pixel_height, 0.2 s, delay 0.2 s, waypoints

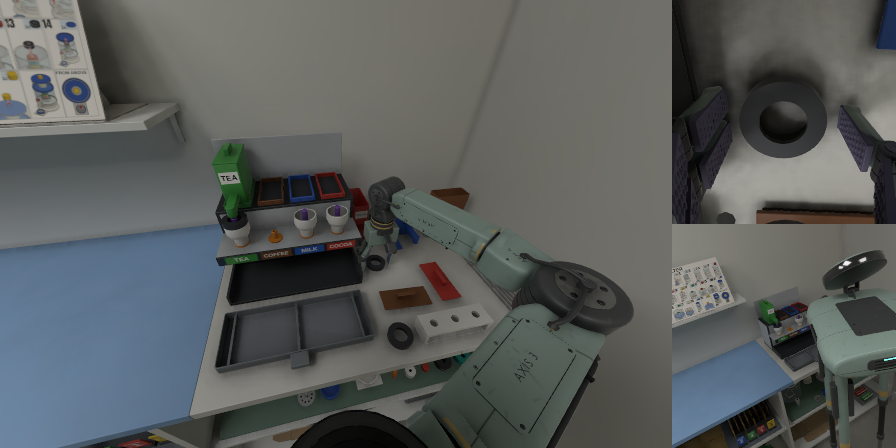R 126 525 483, 0 100 0, 98 0 19, 79. Base. Head 13 38. Camera 546, 0 62 79, 100 0 0

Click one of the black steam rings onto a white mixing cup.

R375260021501499501460 B500500500 E500500
